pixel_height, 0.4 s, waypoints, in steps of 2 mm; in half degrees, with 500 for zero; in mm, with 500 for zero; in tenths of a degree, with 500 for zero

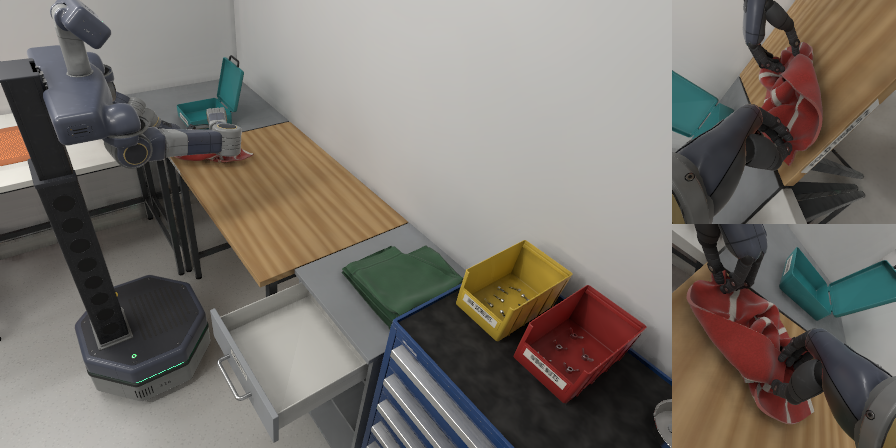R -417 1012 1692, 12 99 6, -37 -1 93, 30, tips 15 24 124, 21 69 125, 4 70 125, -12 70 122, -28 72 109. L -605 1040 1712, 4 99 10, -93 7 -36, 0, tips 17 -46 121, 23 -59 126, 5 -56 125, -12 -51 122, -28 -52 109. Base. Camera 1857, 5 63 77, 100 -8 0

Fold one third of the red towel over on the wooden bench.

R219150418500500500502t501499501i500500500m500500500r500500500l500500500 L176149408500500500500t504470482i496524489m500511495r500500500l500500500 B500500500
